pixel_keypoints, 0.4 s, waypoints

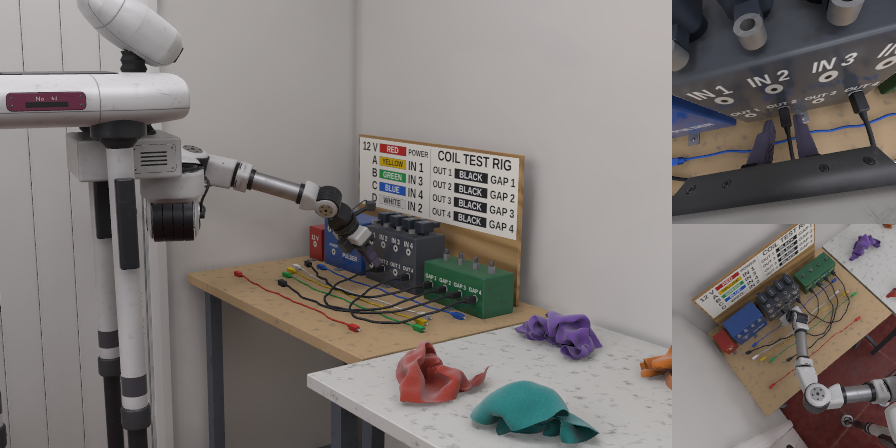R 97 98 2364, 53 69 49, 56 16 -82, 26. Base. Camera 617, 0 -98 -19

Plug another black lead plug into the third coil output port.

R495505486501546493516549500
